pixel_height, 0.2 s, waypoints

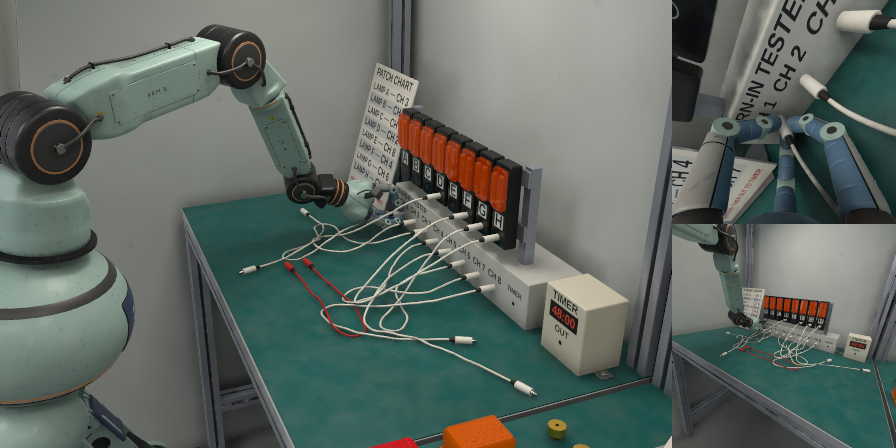R 129 647 1547, 85 44 30, -41 90 -14, 6, tips 0 -12 142, 7 8 144, -7 9 144. Base. Camera 681, -1 40 92, 100 2 0

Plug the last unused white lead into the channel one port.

R399212035500500500509t500512494i471485476m529484475 B500500500
